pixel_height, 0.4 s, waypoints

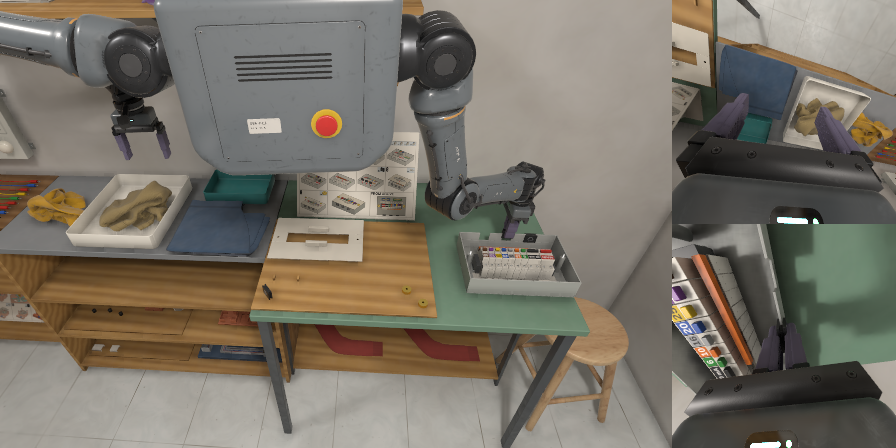R 520 858 965, -1 100 -1, 9 1 100, 11. L -522 549 966, 0 100 0, -100 0 -2, 94. Base. Camera 926, -2 64 77, 100 3 0

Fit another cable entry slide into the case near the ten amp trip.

R507235053500500500489 L147152378
